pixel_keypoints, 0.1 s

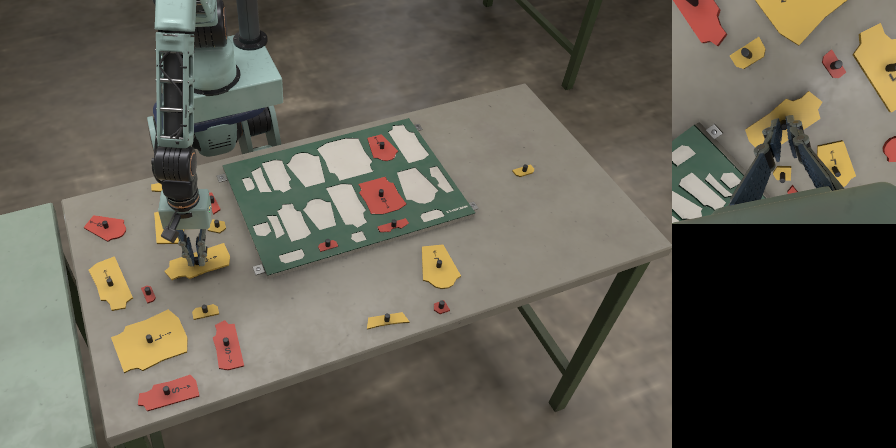R -305 71 1511, -2 66 75, -100 3 -5, 11. Base. Camera 1222, 2 -66 -76

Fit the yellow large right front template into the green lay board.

R365471492377526493368527492 B500500500
